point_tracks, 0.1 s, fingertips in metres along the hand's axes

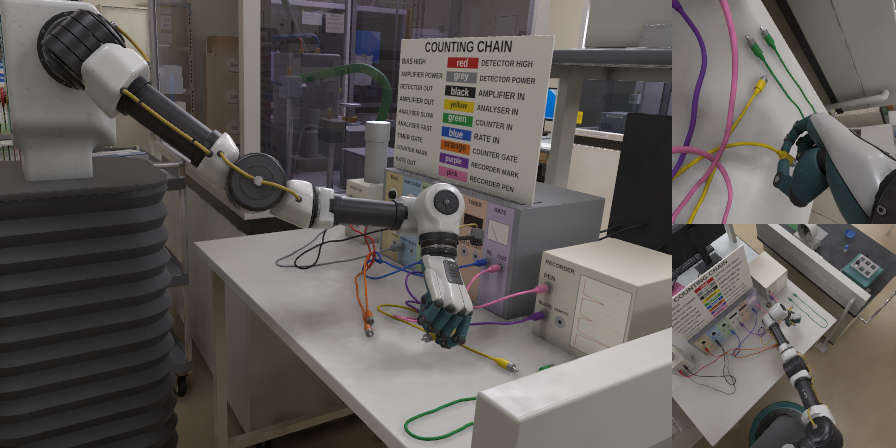R 156 193 936, -39 89 25, 46 42 -78, 1, tips 17 35 105, 20 57 108, 7 45 62, -10 43 56, -22 42 51. Base. Camera 1266, 3 -96 -27
0: (462.6, 277.2, 0.906)
1: (426.4, 336.6, 0.945)
2: (434.0, 344.1, 0.928)
3 thumb: (0.017, 0.035, 0.105)
4 index: (0.020, 0.057, 0.108)
5 middle: (0.007, 0.045, 0.062)
6 ring: (-0.010, 0.043, 0.056)
7 little: (-0.022, 0.042, 0.051)
base: (0.000, 0.000, 0.000)

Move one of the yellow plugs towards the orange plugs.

0: (448.5, 279.9, 0.913)
1: (418.4, 341.6, 0.950)
2: (423.4, 347.9, 0.932)
3 thumb: (0.019, 0.042, 0.102)
4 index: (0.020, 0.049, 0.104)
6 ring: (-0.011, 0.043, 0.055)
7 little: (-0.021, 0.041, 0.051)
